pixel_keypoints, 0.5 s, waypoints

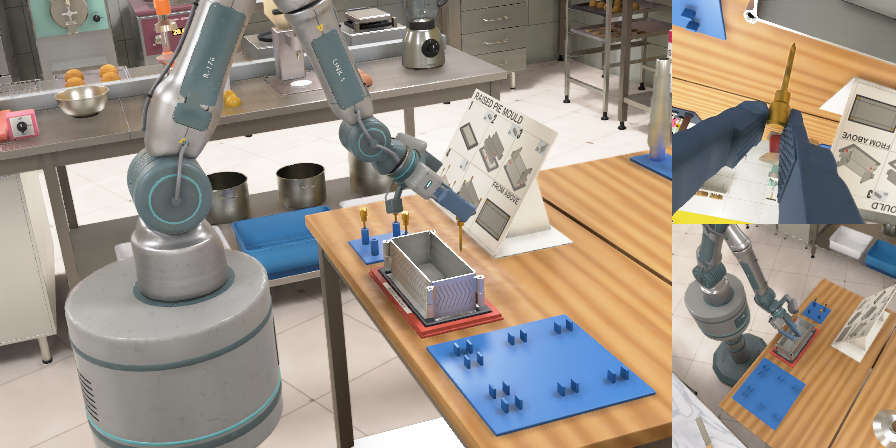R 233 -28 1653, 74 49 46, -30 -37 88, 15. Camera 830, -8 -92 -39

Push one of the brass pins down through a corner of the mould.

R597452482647507482643501474
